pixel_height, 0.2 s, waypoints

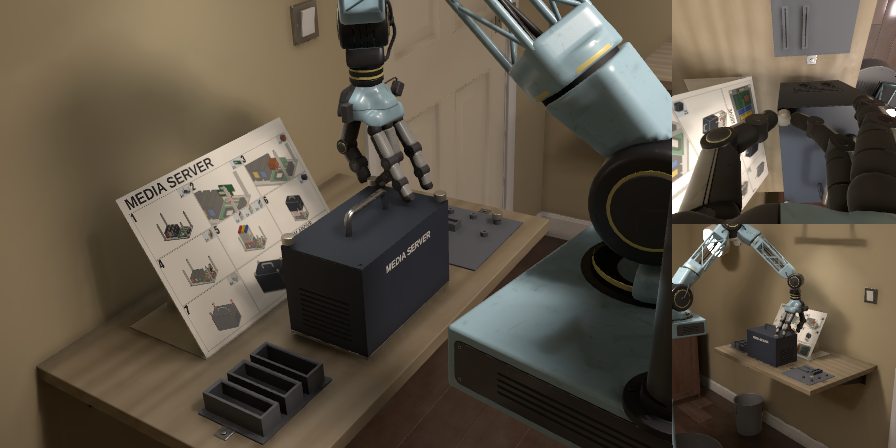R 21 596 1341, 0 100 0, 75 0 -66, 15, tips 0 -20 175, 30 98 175, 0 18 177, -30 102 174. Base. Camera 796, -4 46 89, 100 8 0

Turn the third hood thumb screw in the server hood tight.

R372174199500504500485t500513495i500500500m500478491r500505497 B500500500
